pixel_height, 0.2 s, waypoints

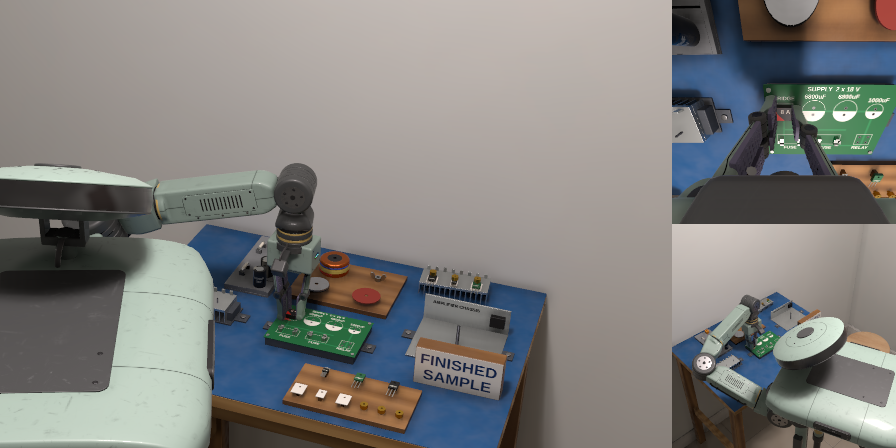R -34 1120 1712, 0 100 1, 95 0 -32, 18. Base. Camera 1157, 2 48 88, 100 -4 0

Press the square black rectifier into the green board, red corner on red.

R292307037500500500510 B500500500
